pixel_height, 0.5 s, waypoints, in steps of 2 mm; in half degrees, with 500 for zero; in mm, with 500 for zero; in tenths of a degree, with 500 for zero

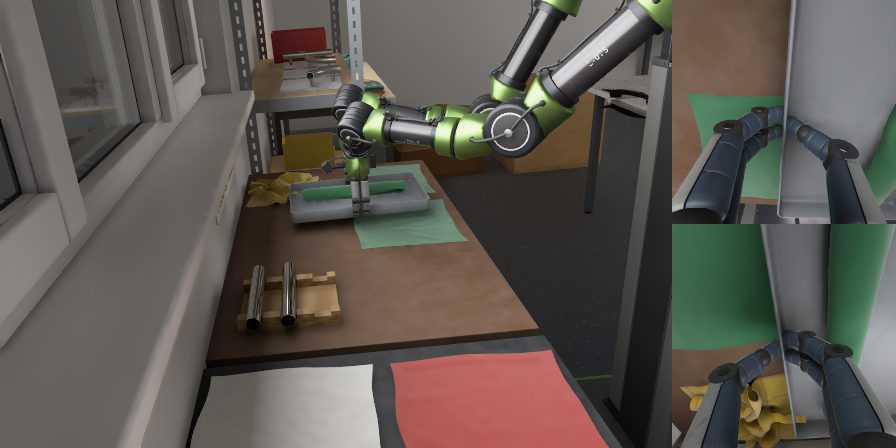R 6 523 1534, 0 100 0, 5 0 -100, 0, tips 0 -9 144, 12 5 146, -12 6 146. L 21 523 1318, 0 100 1, -6 -1 100, 0, tips 0 8 144, 12 -7 146, -12 -6 145. Base. Camera 1370, -3 39 92, 100 7 0

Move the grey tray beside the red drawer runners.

R351177426500500500501t500519490i500483491m500485492 L359206426500500500501t500481490i500516492m500515493 B500500500
